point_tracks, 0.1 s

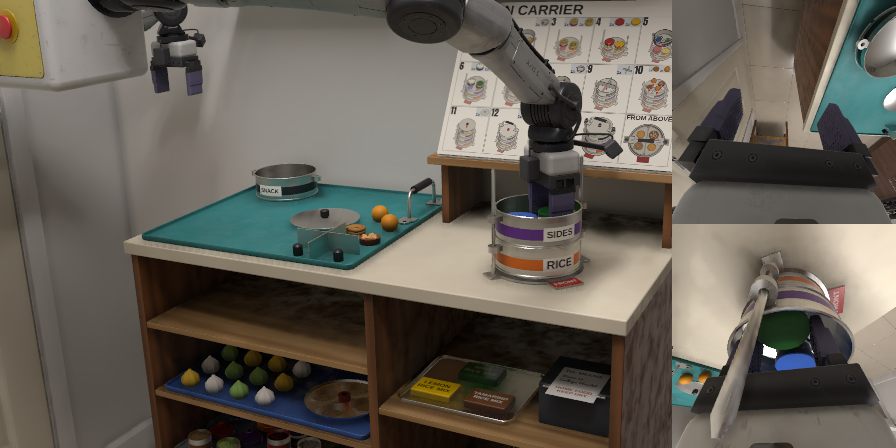R 348 -22 1483, 6 95 30, 25 27 -93, 59. L -353 -304 2043, 6 95 29, 80 13 -58, 94. Base. Camera 532, -5 -95 -29
0: (550.1, 136.6, 1.447)
1: (538.6, 203.1, 1.520)
2: (561.3, 215.7, 1.446)
10: (171.1, 32.3, 2.008)
11: (195.2, 88.1, 2.010)
12: (159.4, 85.8, 2.077)
base: (0.000, 0.000, 0.000)

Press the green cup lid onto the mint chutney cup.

0: (549.2, 143.6, 1.449)
1: (538.6, 210.5, 1.516)
2: (558.3, 221.8, 1.453)
10: (170.6, 32.4, 2.008)
11: (194.6, 88.1, 2.010)
12: (158.8, 85.8, 2.077)
